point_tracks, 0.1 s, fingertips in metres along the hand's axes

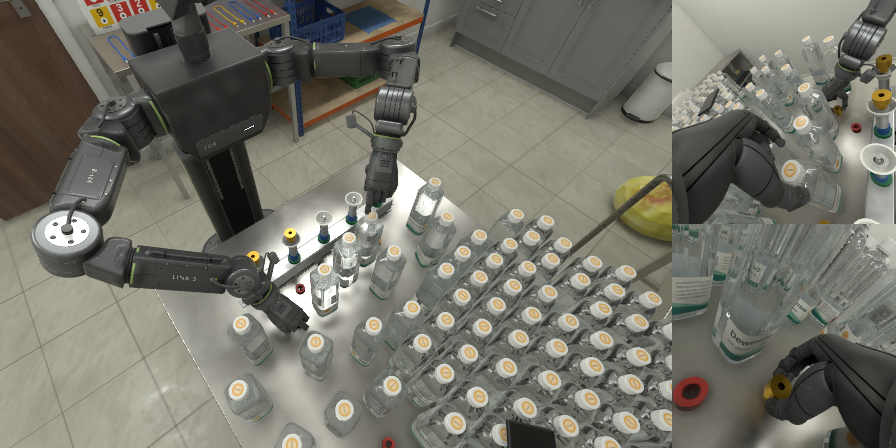R -97 228 808, 6 47 88, 81 49 -32, 23, tips 12 20 104, 20 55 106, 5 56 105, -8 34 55, -18 33 50. L 69 -57 740, -16 56 81, 3 -82 57, 36, tips 13 -6 104, 12 -73 105, 5 -37 63, -8 -34 55, -18 -32 50. Base. Camera 823, 3 -57 -82
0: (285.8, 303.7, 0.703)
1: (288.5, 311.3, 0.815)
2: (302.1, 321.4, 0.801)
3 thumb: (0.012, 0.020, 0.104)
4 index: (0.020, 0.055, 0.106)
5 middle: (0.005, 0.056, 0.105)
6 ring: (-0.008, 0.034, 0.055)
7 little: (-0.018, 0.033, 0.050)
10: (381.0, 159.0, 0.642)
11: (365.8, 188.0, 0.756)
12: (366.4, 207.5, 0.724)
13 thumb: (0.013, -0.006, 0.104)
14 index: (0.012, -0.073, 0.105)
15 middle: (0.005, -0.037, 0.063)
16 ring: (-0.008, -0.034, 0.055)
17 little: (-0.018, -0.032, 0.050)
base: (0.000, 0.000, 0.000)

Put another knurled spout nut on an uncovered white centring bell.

0: (285.4, 302.1, 0.696)
1: (290.8, 312.0, 0.806)
2: (299.1, 318.1, 0.798)
3 thumb: (0.013, 0.033, 0.102)
4 index: (0.020, 0.052, 0.105)
5 middle: (0.005, 0.052, 0.104)
6 ring: (-0.008, 0.034, 0.053)
7 little: (-0.017, 0.033, 0.048)
10: (380.9, 159.0, 0.642)
11: (365.8, 187.9, 0.756)
12: (366.3, 207.5, 0.724)
13 thumb: (0.013, -0.005, 0.105)
16 ring: (-0.009, -0.034, 0.056)
17 little: (-0.017, -0.032, 0.049)
